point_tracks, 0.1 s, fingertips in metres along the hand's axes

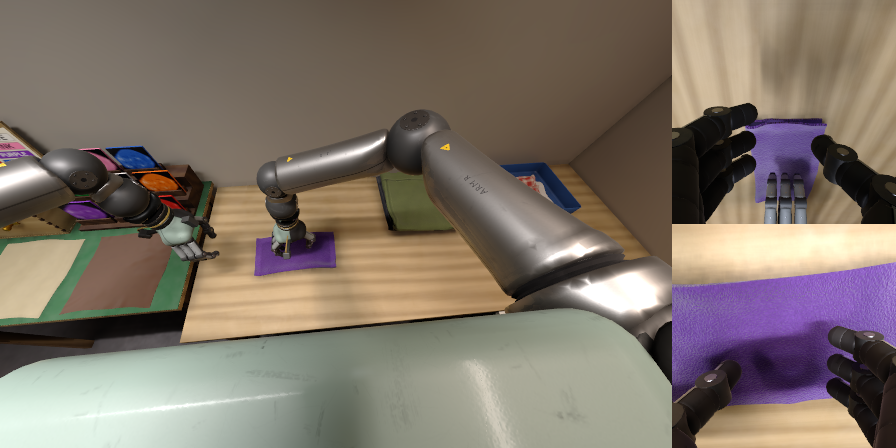R -134 72 733, -2 53 85, -99 8 -8, 67, tips 0 -43 145, 23 42 146, 0 42 146, -23 41 146. L -362 57 638, 23 47 85, -8 -86 50, 43, tips 0 31 145, 23 -29 147, 0 -30 146, -23 -29 146. Base. Head -5 58. Camera 1480, 0 -53 -85
0: (288.4, 226.2, 0.631)
1: (307.4, 244.0, 0.736)
2: (280.6, 246.3, 0.729)
3 thumb: (0.000, -0.043, 0.145)
4 index: (0.023, 0.042, 0.146)
5 middle: (0.000, 0.042, 0.146)
6 ring: (-0.023, 0.041, 0.146)
10: (172.2, 223.5, 0.536)
11: (210.2, 233.3, 0.654)
12: (205.8, 253.4, 0.623)
13 thumb: (0.000, 0.031, 0.145)
14 index: (0.023, -0.029, 0.147)
15 middle: (0.000, -0.030, 0.146)
16 ring: (-0.023, -0.029, 0.146)
base: (0.000, 0.000, 0.000)
head: (-0.089, 1.011)

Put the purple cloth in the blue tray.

0: (287.9, 228.1, 0.646)
1: (306.4, 245.5, 0.750)
2: (280.0, 247.4, 0.744)
5 middle: (0.000, 0.041, 0.146)
10: (172.3, 223.5, 0.536)
11: (210.3, 233.3, 0.654)
12: (205.9, 253.3, 0.623)
